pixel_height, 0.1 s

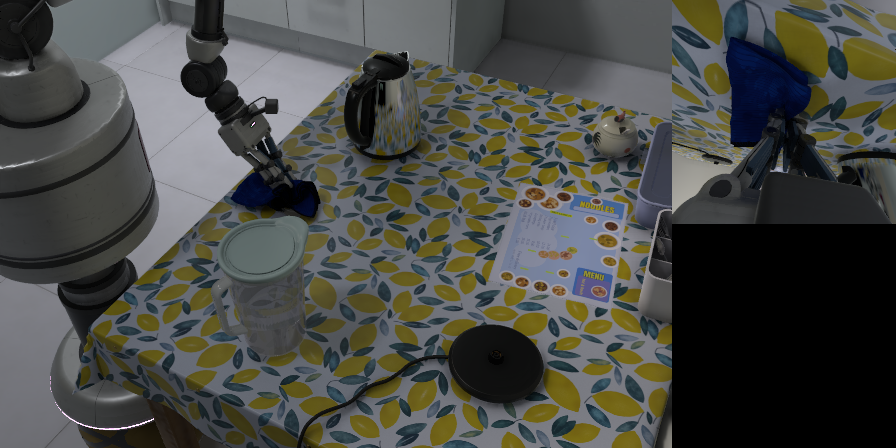R -162 915 1133, 49 83 -25, 44 1 90, 5. Camera 949, -4 68 74, 100 6 0

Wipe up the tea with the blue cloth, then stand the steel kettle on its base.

R293170030501495500495
